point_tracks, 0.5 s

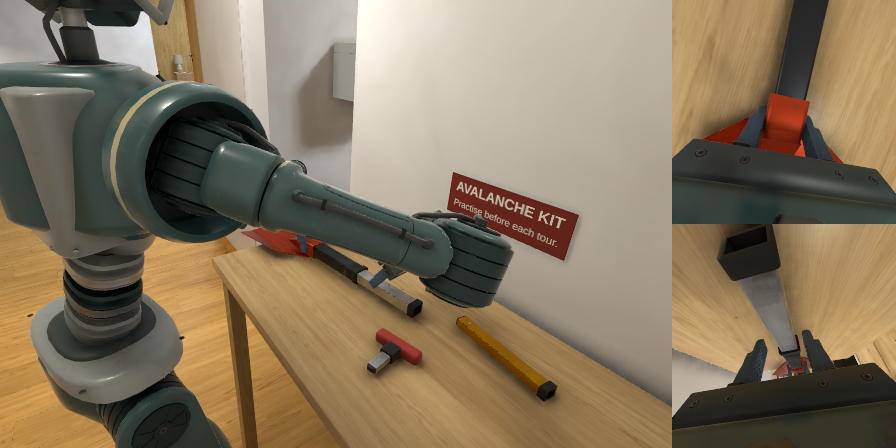R 110 123 879, -41 53 74, -75 26 -60, 50. L -65 59 1070, 22 96 16, -75 27 -60, 47. Base. Camera 542, 2 -90 -43
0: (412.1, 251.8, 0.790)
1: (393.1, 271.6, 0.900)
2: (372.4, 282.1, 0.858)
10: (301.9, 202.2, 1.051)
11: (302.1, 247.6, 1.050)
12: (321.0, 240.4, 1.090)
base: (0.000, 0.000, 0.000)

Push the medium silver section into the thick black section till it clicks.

0: (436.1, 224.9, 0.766)
1: (436.4, 271.8, 0.835)
2: (413.4, 279.8, 0.798)
10: (301.4, 202.2, 1.051)
11: (303.5, 247.0, 1.053)
12: (319.6, 240.7, 1.087)
